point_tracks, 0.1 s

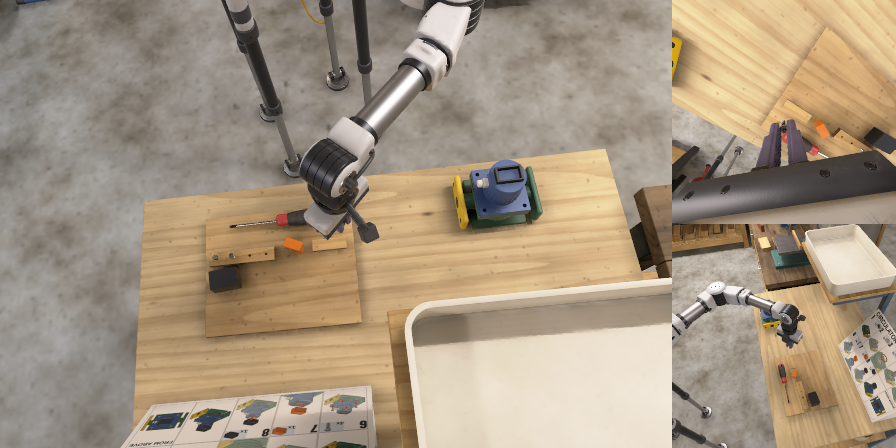R 10 -3 915, 9 33 94, -63 75 -20, 10. Base. Camera 995, -9 -33 -94
0: (334.6, 195.9, 0.803)
1: (345.8, 215.0, 0.918)
2: (335.5, 227.4, 0.912)
base: (0.000, 0.000, 0.000)

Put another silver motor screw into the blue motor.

0: (370.9, 188.2, 0.790)
1: (376.2, 210.5, 0.905)
2: (369.4, 218.9, 0.901)
